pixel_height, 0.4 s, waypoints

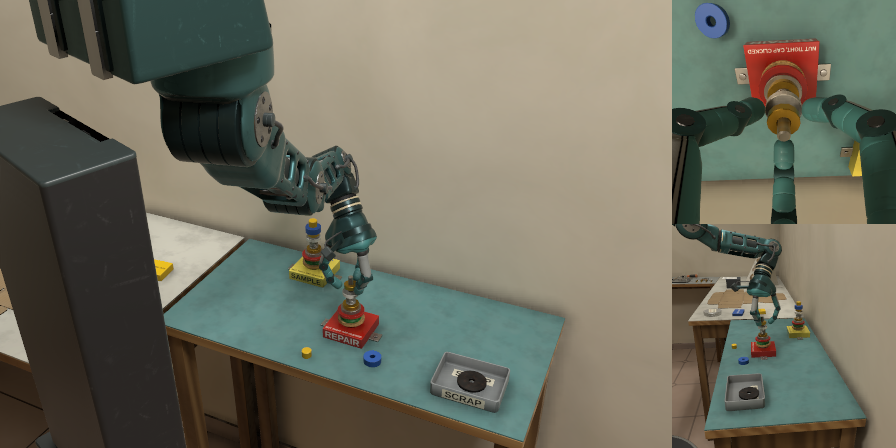R 16 823 1193, 0 100 2, -52 -2 85, 35, tips 0 -27 152, 22 13 152, -22 13 152. Base. Camera 949, -1 50 87, 100 2 0

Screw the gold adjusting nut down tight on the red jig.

R350281126499388499500t500500500i500500500m500500500
